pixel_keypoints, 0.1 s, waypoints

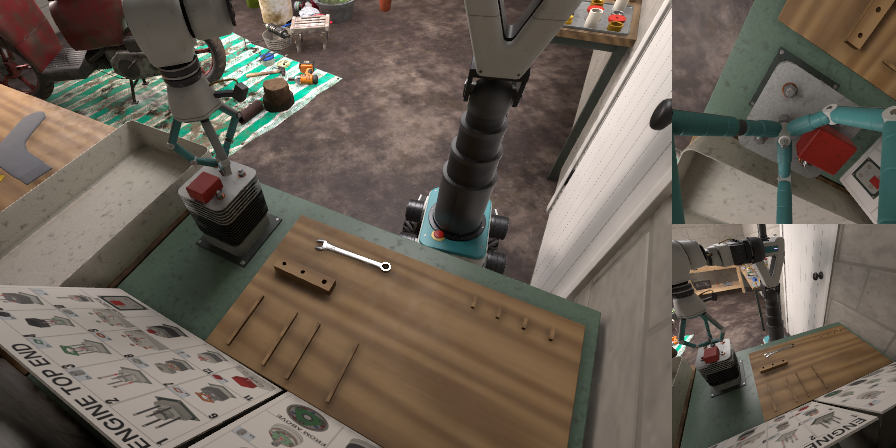R -223 -103 736, 8 62 78, -46 71 -53, 6, tips 0 -9 166, 9 5 167, -7 5 167. Base. Camera 662, -7 -62 -78

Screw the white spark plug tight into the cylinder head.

R367346498393419492384424505t500511493i487493492m512492492 B500500500
